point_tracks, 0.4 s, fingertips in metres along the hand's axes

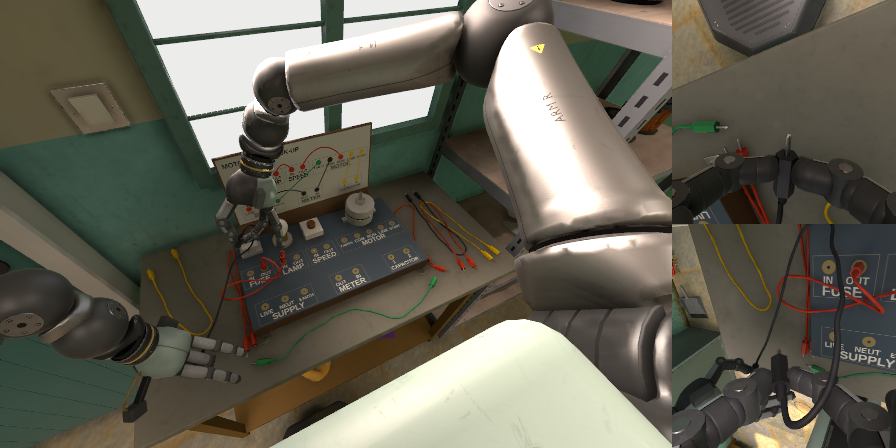R -196 25 549, -33 83 44, 82 3 57, 5, tips 0 -15 145, 23 84 143, 0 8 147, -23 79 145. L -272 283 527, 23 62 75, -97 13 19, 6, tips 0 14 128, 23 -85 141, 0 -10 131, -23 -85 142. Base. Head -24 49. Camera 663, 0 -65 -76
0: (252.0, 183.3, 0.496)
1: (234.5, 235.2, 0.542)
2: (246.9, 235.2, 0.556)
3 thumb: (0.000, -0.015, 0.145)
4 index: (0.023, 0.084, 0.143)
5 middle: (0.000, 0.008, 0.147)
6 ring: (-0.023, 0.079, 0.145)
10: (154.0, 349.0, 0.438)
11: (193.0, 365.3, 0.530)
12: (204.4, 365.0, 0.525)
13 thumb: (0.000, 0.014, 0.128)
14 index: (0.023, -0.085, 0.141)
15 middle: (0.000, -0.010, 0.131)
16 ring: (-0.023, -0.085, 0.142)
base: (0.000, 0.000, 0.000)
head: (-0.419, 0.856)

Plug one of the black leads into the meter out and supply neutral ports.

0: (293.3, 187.5, 0.504)
1: (282.8, 238.3, 0.563)
2: (291.8, 237.3, 0.572)
3 thumb: (0.000, 0.015, 0.128)
4 index: (0.023, 0.088, 0.140)
5 middle: (0.000, -0.032, 0.117)
10: (166.2, 317.7, 0.424)
11: (216.3, 337.6, 0.513)
12: (223.3, 339.3, 0.503)
13 thumb: (0.000, 0.003, 0.123)
14 index: (0.023, -0.085, 0.142)
15 middle: (0.000, 0.010, 0.116)
16 ring: (-0.023, -0.085, 0.141)
